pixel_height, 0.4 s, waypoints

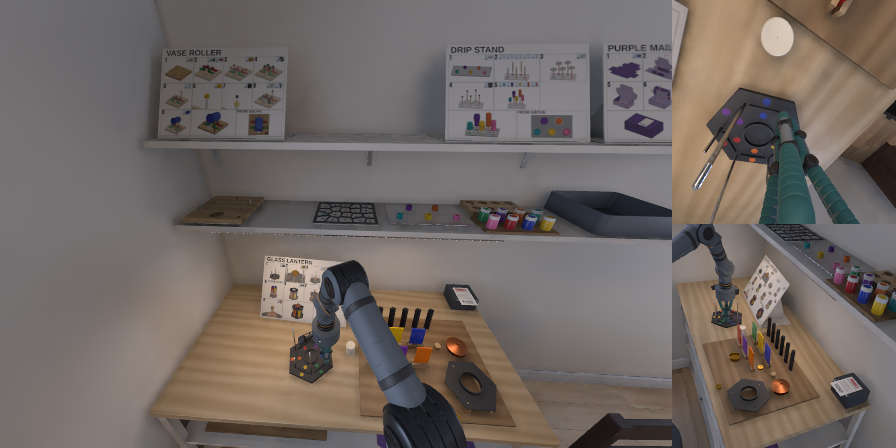R -36 870 530, -1 100 1, 92 1 -39, 5. Base. Camera 918, 0 47 88, 100 0 0

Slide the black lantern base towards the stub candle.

R329359051498499497495 B501500500
